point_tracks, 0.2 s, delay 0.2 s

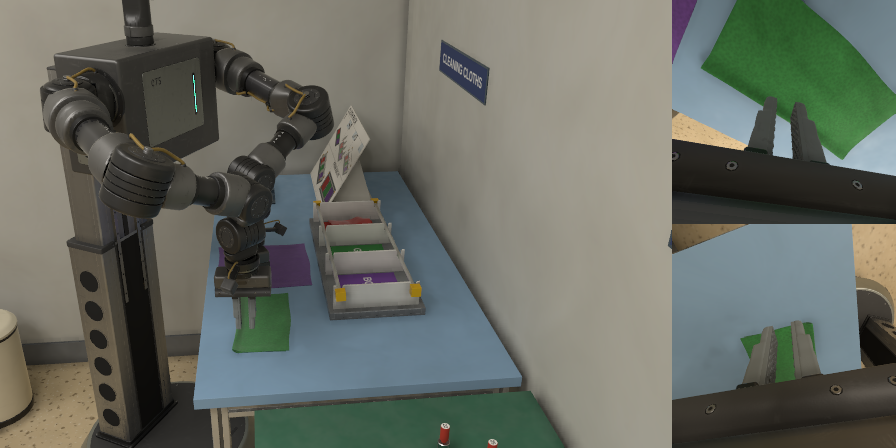R -188 204 1376, -1 91 41, -100 1 -5, 16. L -197 154 1569, -1 91 41, 48 37 -80, 16. Base. Camera 1662, 1 -91 -41
0: (241.8, 270.1, 1.327)
1: (253.2, 320.8, 1.377)
2: (235.7, 321.1, 1.375)
10: (249.9, 242.6, 1.520)
11: (254.9, 291.4, 1.555)
12: (249.1, 284.6, 1.584)
base: (0.000, 0.000, 0.000)

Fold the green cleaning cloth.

0: (242.0, 269.9, 1.327)
1: (253.4, 320.7, 1.378)
2: (236.0, 321.0, 1.376)
10: (258.8, 244.1, 1.491)
11: (260.2, 294.4, 1.524)
12: (261.0, 286.6, 1.557)
